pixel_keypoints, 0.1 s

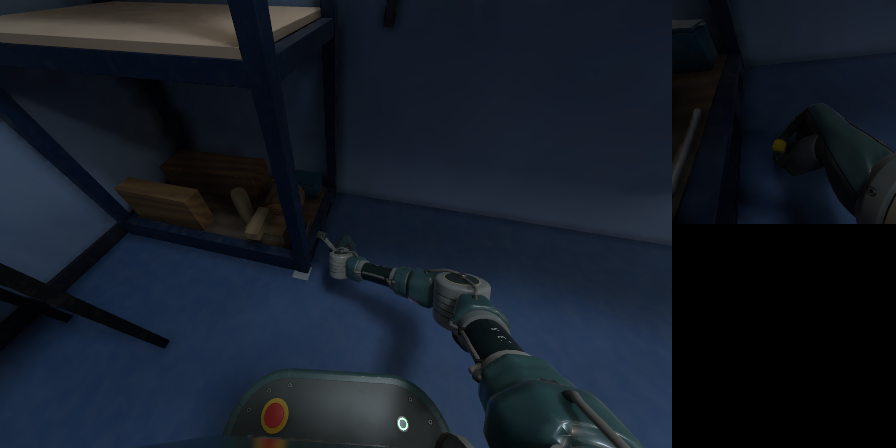R -7 91 883, -43 22 88, 68 -57 47, 7, tips 15 32 124, 15 64 125, 6 44 70, -10 40 62, -21 39 56. Base. Camera 756, 0 -65 -76

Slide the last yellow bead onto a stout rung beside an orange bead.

R515524485500537489503533483t500506499i500495499m500500497r500501498l500501499 B500500500
